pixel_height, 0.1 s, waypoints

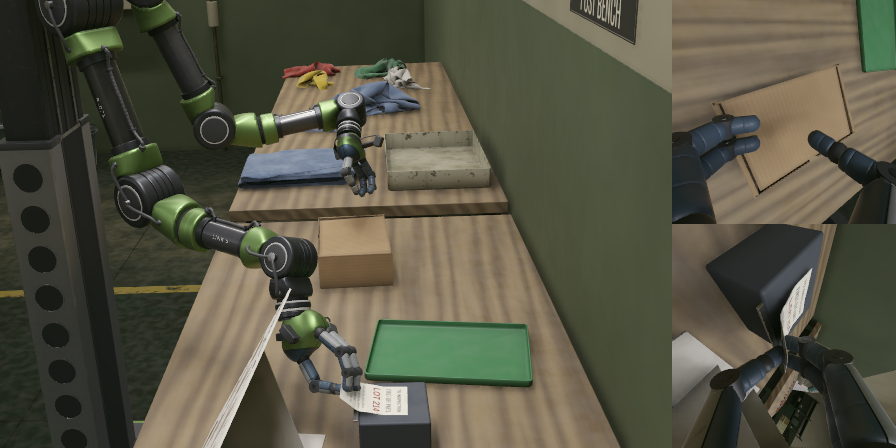R -17 716 1187, 59 47 -66, 61 -79 -2, 0, tips 0 -6 144, 12 6 147, -12 6 146. L 32 664 1970, 20 87 -45, -39 -35 -85, 46, tips 0 32 130, 12 -31 130, -12 -31 131. Base. Camera 819, -2 35 94, 100 5 0

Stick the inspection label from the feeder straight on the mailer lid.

R348368133500500500500t500507497i500492496m500493497 L361194155500500500499t500500500i500500500m500501501 B500500500
